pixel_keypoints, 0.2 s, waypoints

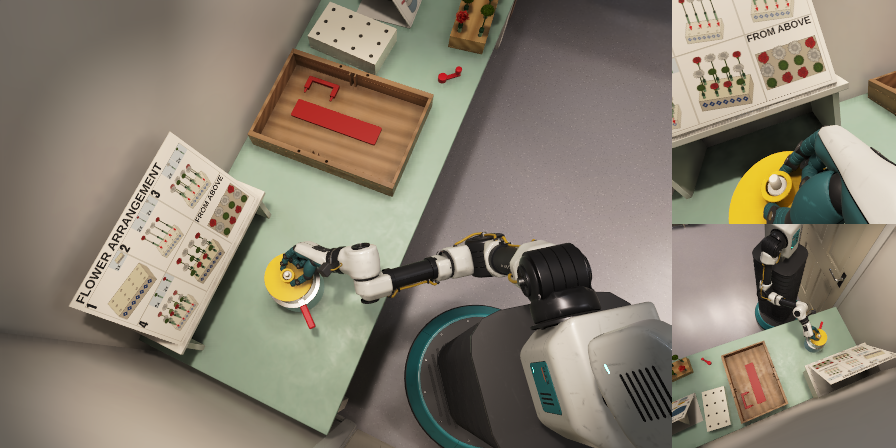R -118 127 1293, -57 63 53, -58 -77 29, 18, tips 16 24 124, 15 70 126, 7 45 64, -10 43 57, -22 41 52. Base. Camera 1436, -10 -29 -95

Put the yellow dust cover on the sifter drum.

R480532506456580508452569504t501507499i500492499m500500500r500500500l500500500 B500500500
